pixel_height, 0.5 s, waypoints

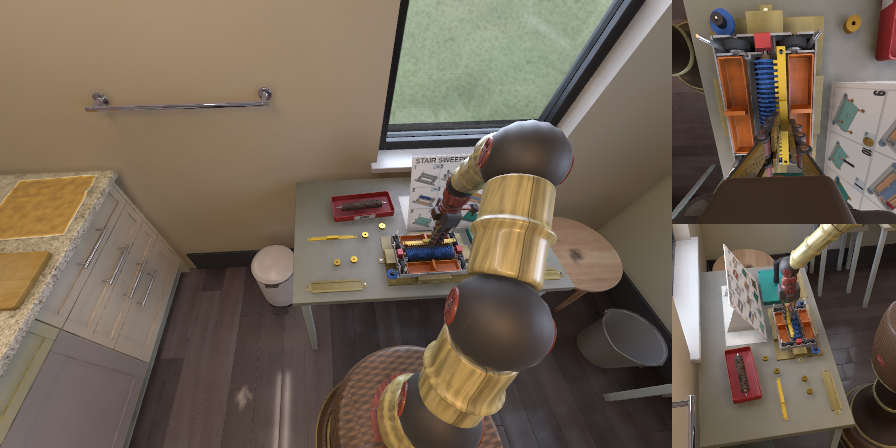R 360 853 578, 0 100 0, -8 0 100, 11. Base. Camera 951, 0 80 60, 100 0 0

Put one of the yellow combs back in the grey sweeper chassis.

R433238094500501500496 B500500500
